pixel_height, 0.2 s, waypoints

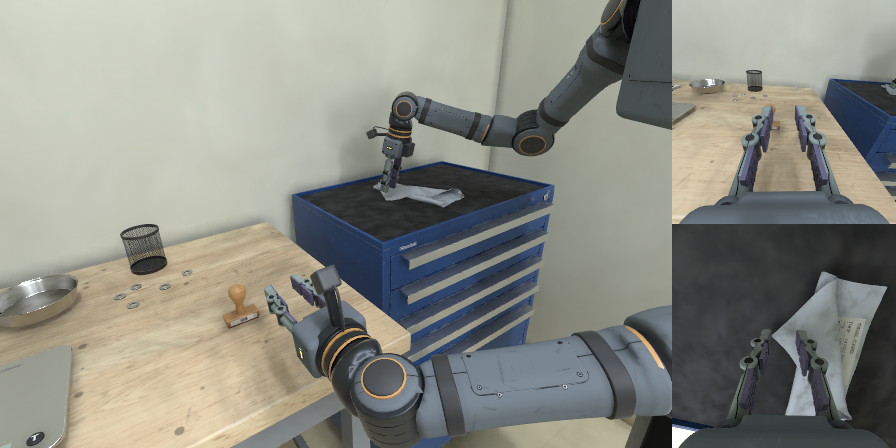R 144 308 1039, -16 97 16, 63 -3 78, 33. L -84 286 444, -54 0 84, 84 -9 53, 30. Camera 416, -2 38 92, 100 5 0

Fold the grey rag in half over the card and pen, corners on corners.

R388183107500500500500 L286291129
